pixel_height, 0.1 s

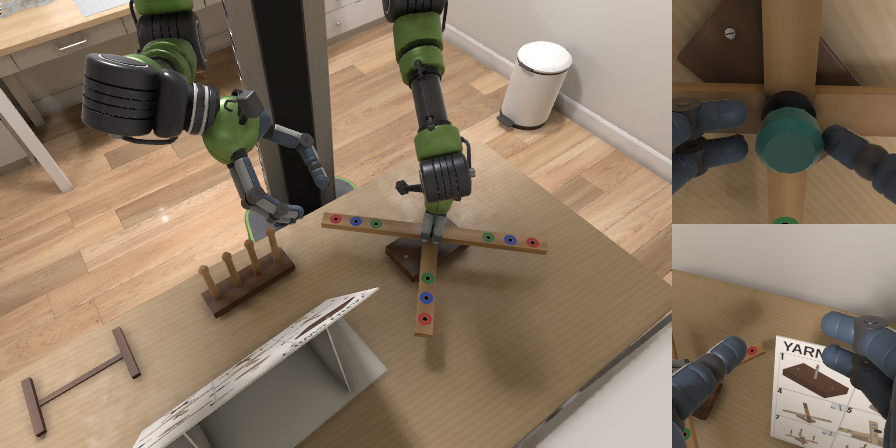R -56 433 378, 69 57 -44, -54 0 -84, 47, tips 0 -33 146, 12 31 146, -12 32 147. L 175 782 582, -1 100 0, 25 1 97, 41, tips 0 30 129, 12 -28 131, -12 -28 130. Base. Camera 874, -3 80 60, 100 4 0

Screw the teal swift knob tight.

R303192441500500500501t500500500i500500500m500500500 L431225092501437500486t500494500i500508500m500504501 B500500500
